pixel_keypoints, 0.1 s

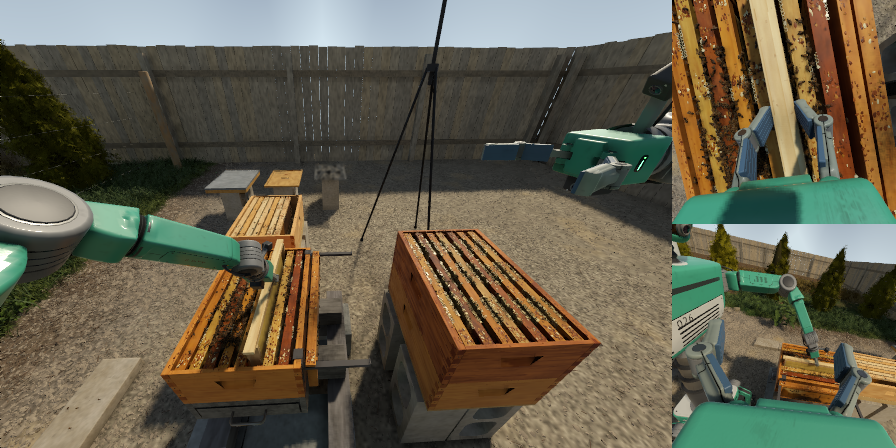R 225 -72 273, -99 11 -5, -10 -49 87, 116. L -227 192 748, -2 49 87, 100 -2 3, 28. Base. Camera 1268, 0 -85 -52

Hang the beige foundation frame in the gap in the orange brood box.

R773396499740438500645392500 L422569500435585499429584501 B500500500
